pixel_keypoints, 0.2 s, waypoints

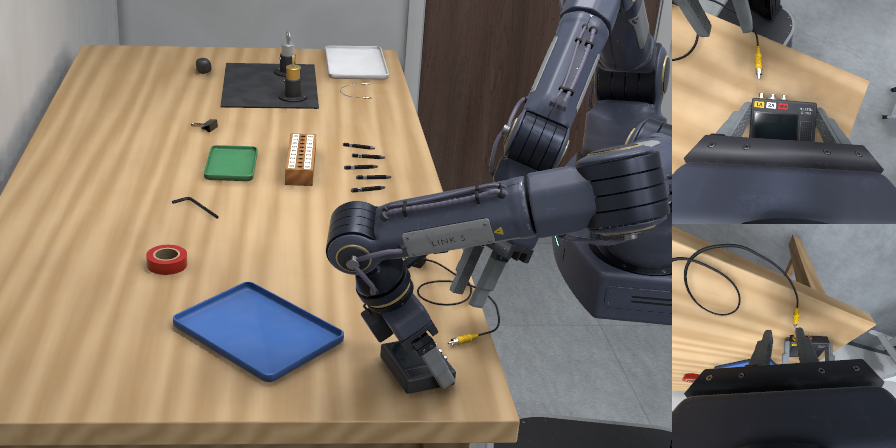R 184 94 1447, -38 90 21, 53 40 -75, 32. L 121 175 1380, 44 71 55, 34 44 -83, 90. Camera 796, 3 -89 -45

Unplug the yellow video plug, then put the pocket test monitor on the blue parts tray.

R661442523615545524639569524 L553599498606721501576661494
